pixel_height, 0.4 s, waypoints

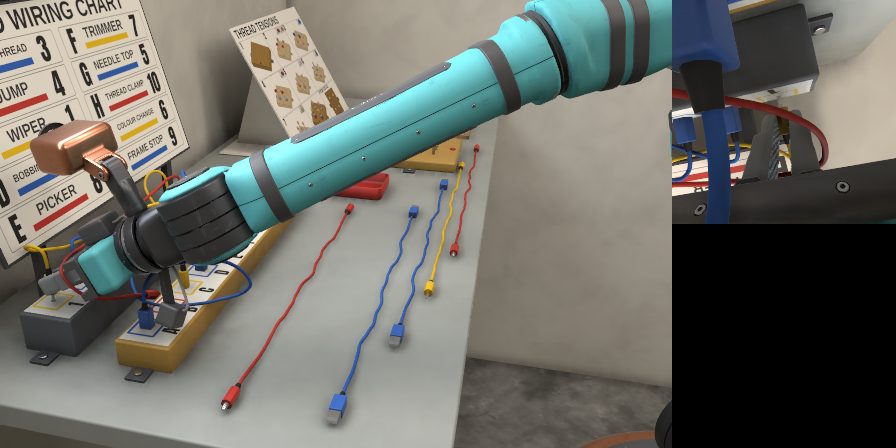R -320 375 674, -86 46 22, -26 -1 -97, 11. Base. Camera 455, 0 41 91, 100 0 0

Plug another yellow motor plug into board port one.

R059292062499500499489 B500500500
